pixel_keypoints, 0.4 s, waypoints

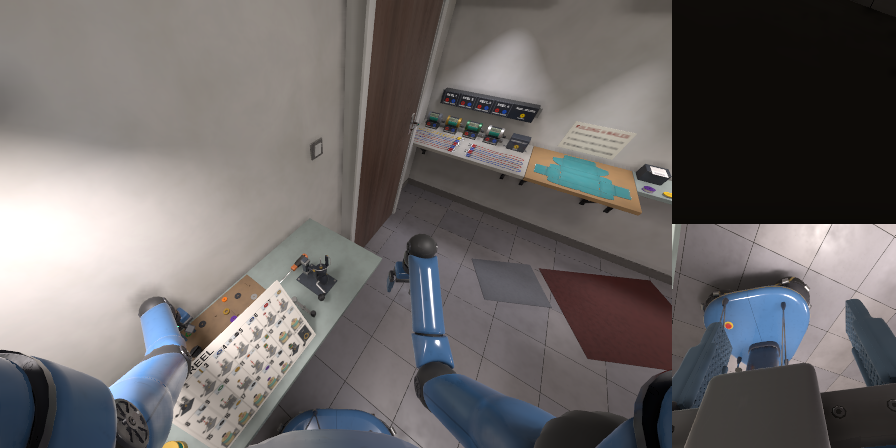R 235 218 798, 0 69 72, 100 2 -2, 94. L -569 419 890, 0 69 73, 50 -63 60, 27. Base. Camera 962, 0 -69 -72

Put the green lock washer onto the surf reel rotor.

R575564500 L337645508358654507347671507 B500500500
